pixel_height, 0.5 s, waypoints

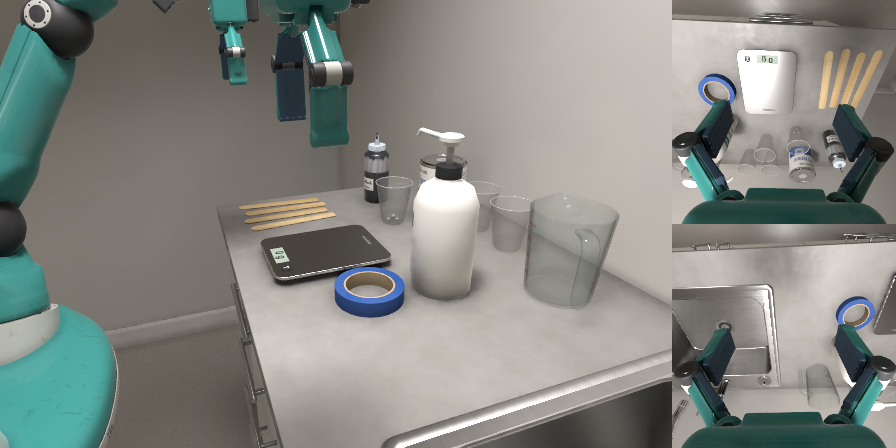R -24 72 354, 0 100 0, -33 0 95, 96. L -169 72 763, 0 100 0, -33 0 95, 96. Camera 396, -1 40 92, 100 2 0

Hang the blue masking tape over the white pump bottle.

L243088315502492496460
